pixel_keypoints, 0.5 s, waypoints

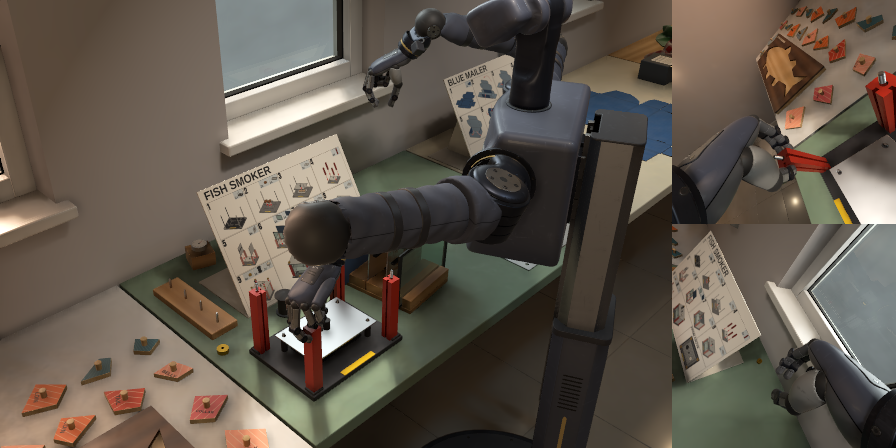R 118 -307 1880, 1 85 53, -98 -9 16, 22, tips 15 28 125, 24 65 125, 6 66 126, -10 40 66, -22 39 60. L -46 197 1398, 13 89 44, 70 -39 59, 19, tips 15 -29 124, 24 -62 126, 6 -63 125, -10 -43 56, -22 -42 51. Base. Camera 1062, -1 -85 -53

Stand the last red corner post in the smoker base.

R547247500554317500538316500t500500500i500501500m500500500r500500500l500500499 L465574502479652498470662504t502482494i498511497m500507497r500500500l501501501 B500500500
